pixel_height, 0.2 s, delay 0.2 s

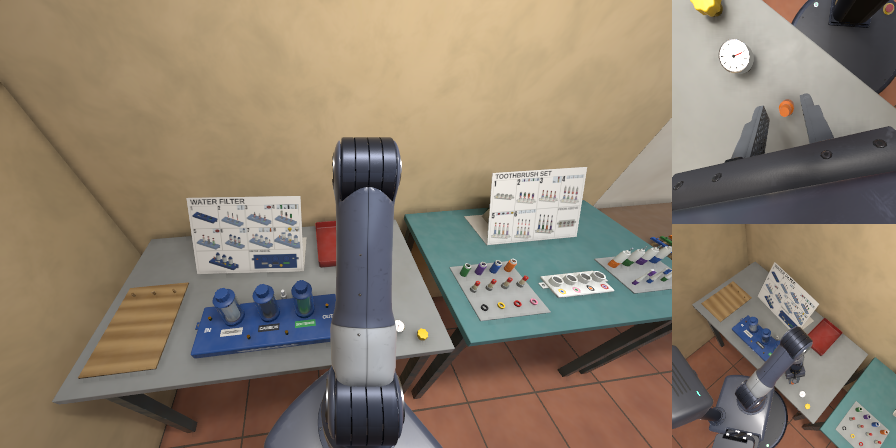R 110 729 363, 30 94 -17, -49 0 -87, 38. Base. Camera 791, 0 67 74, 100 0 0

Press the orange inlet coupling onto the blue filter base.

R369324024500500500500 B500500500
